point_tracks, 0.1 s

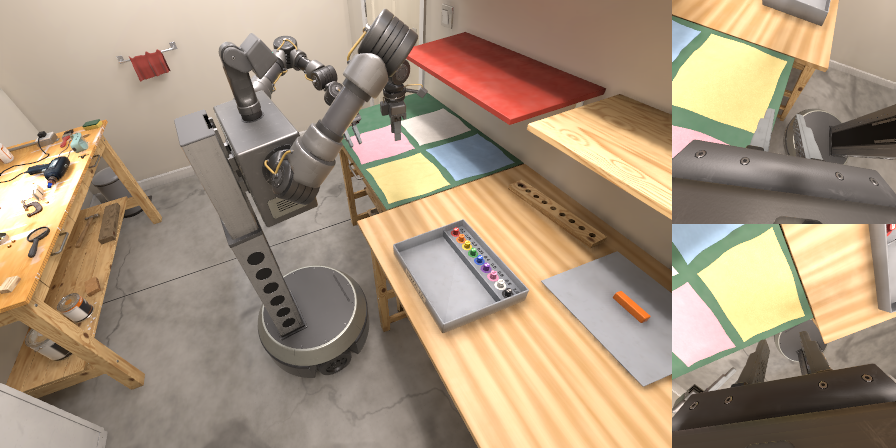R 202 -307 1132, 16 70 70, 9 69 -72, 44. L 77 -323 1332, 40 92 -2, -90 39 -18, 27. Base. Camera 860, -16 -70 -70
0: (393.7, 97.6, 1.048)
1: (392.9, 127.3, 1.155)
2: (397.0, 136.7, 1.109)
10: (342.3, 114.0, 1.334)
11: (349.0, 143.6, 1.328)
12: (359.7, 139.5, 1.336)
base: (0.000, 0.000, 0.000)

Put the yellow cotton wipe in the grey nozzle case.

0: (393.8, 98.1, 1.050)
1: (393.4, 127.9, 1.154)
2: (396.6, 136.8, 1.112)
10: (342.8, 113.9, 1.334)
11: (348.3, 144.0, 1.327)
12: (361.2, 139.1, 1.339)
